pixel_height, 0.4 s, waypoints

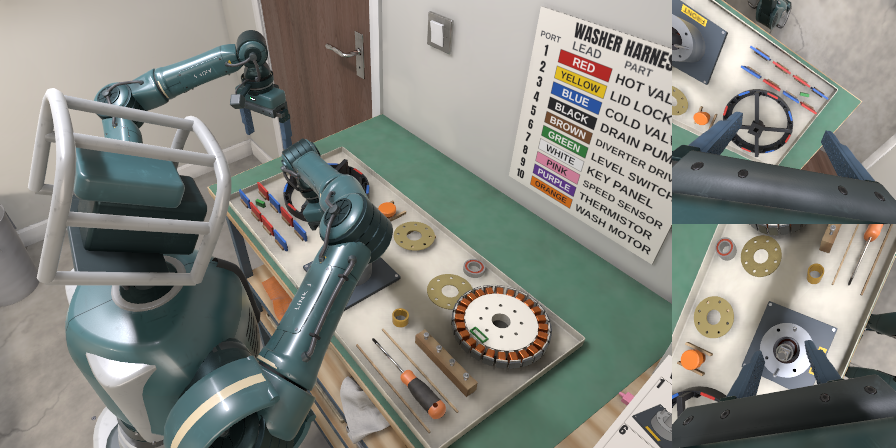R -33 762 793, 37 92 -14, -37 0 -93, 57. L -206 644 1027, 0 100 -1, -79 0 61, 110. Base. Camera 878, -5 67 74, 100 7 0

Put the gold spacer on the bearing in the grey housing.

R367241157507500518491 L267135234 B500500500
